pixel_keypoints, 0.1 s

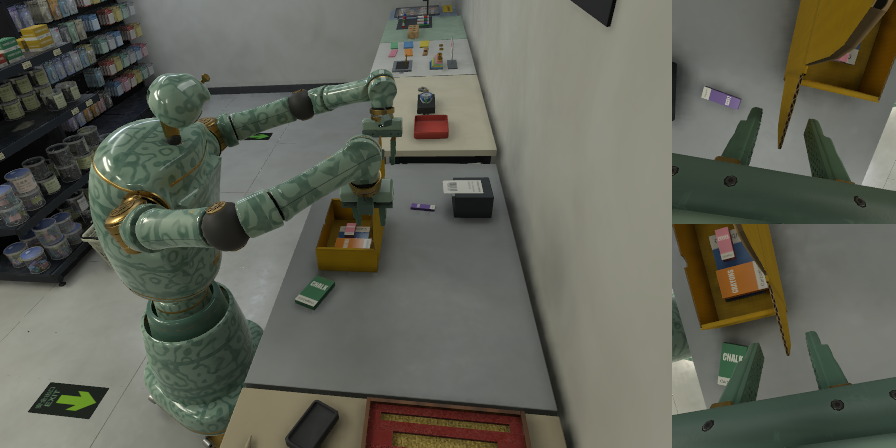R 81 -11 1056, 15 58 80, 98 2 -19, 45. L 138 -186 1334, 6 91 40, -98 -2 19, 45. Base. Camera 805, -9 -82 -57

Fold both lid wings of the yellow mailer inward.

R529445506520494506547495506 L545343500 B500500500
